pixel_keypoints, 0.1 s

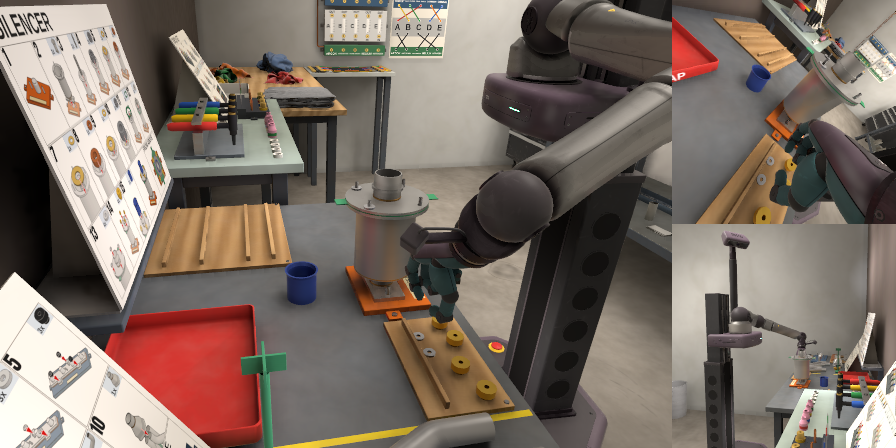R 132 123 682, -3 90 43, -33 -41 85, 16, tips 17 25 107, 18 68 108, 6 44 74, -10 40 66, -22 39 60. Base. Camera 469, 2 -91 -42

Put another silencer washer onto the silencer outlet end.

R603552505599669507590650503t500500500i500501500m500500499r500501499l500500500 B500500500
